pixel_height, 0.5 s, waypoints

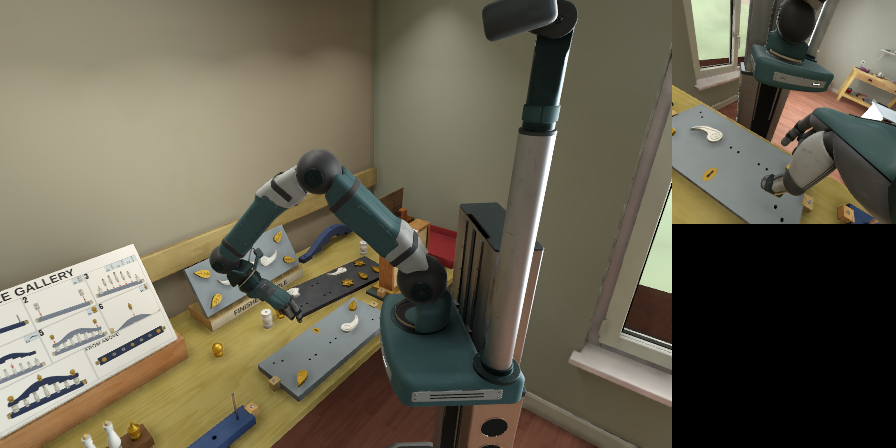R -153 670 868, 26 92 29, 78 -3 -62, 35, tips 15 13 124, 15 81 126, 6 43 74. Base. Camera 833, -2 42 91, 100 4 0

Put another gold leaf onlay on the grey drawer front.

R289314164500500500501t500500500i499500500m500500499 B567494393
